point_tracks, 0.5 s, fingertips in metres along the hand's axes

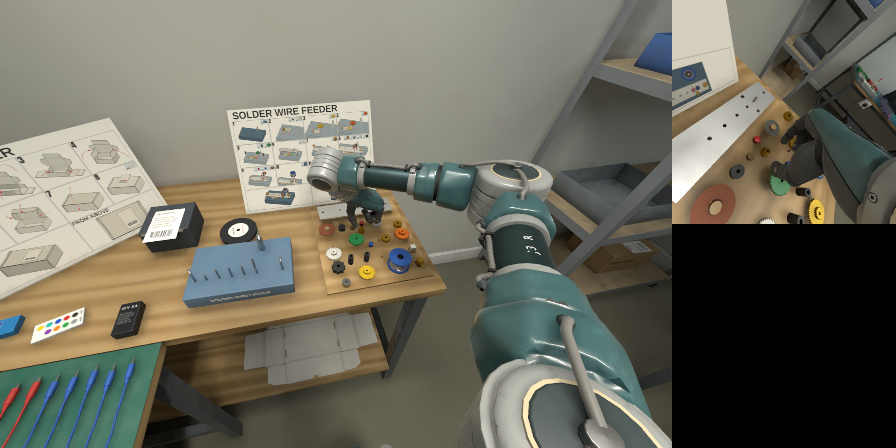R 74 -7 713, 0 72 70, 94 -25 25, 18, tips 15 24 124, 15 70 126, 6 44 74, -10 40 66, -22 39 59. Base. Head -31 44. Camera 550, 0 -72 -70
0: (365.8, 184.2, 0.629)
1: (355.9, 222.1, 0.708)
2: (368.5, 218.7, 0.717)
3 thumb: (0.015, 0.024, 0.124)
4 index: (0.015, 0.070, 0.126)
5 middle: (0.006, 0.044, 0.074)
6 ring: (-0.010, 0.040, 0.066)
7 little: (-0.022, 0.039, 0.059)
base: (0.000, 0.000, 0.000)
head: (-0.542, 0.768)

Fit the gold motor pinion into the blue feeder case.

0: (364.1, 185.0, 0.637)
1: (354.3, 221.9, 0.717)
2: (367.2, 219.2, 0.725)
4 index: (0.015, 0.069, 0.126)
5 middle: (0.006, 0.044, 0.075)
7 little: (-0.021, 0.039, 0.060)
head: (-0.541, 0.769)
